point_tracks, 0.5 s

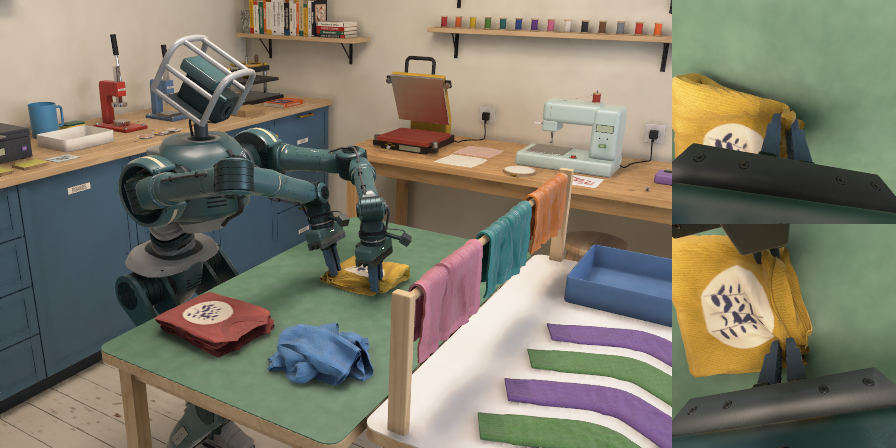R -2 122 1830, 26 95 16, -54 28 -80, 8. L 104 158 1766, 9 93 36, -53 35 -77, 10. Base. Camera 1534, 0 -94 -33
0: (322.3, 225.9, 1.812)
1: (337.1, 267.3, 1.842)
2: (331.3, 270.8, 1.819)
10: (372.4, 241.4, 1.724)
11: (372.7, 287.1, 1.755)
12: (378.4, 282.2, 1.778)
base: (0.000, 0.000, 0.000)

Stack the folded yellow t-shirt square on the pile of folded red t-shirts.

0: (322.1, 221.3, 1.806)
1: (336.6, 263.0, 1.835)
2: (331.3, 266.2, 1.814)
10: (373.7, 237.0, 1.725)
11: (374.1, 282.5, 1.757)
12: (378.8, 278.6, 1.776)
